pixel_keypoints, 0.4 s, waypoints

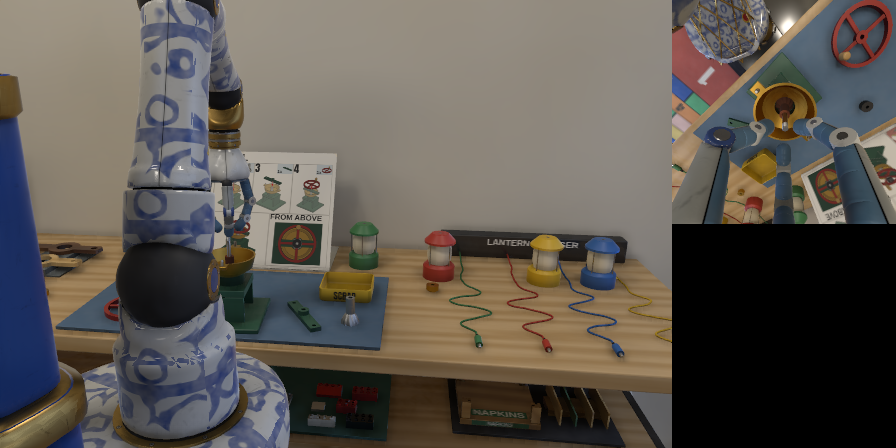R -203 3 1085, 0 96 28, -22 -27 94, 26, tips 0 -21 147, 18 10 147, -18 10 146. Base. Camera 503, 0 -96 -28

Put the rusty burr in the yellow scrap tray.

R390459517394556515393543519t500500500i500500499m500500500
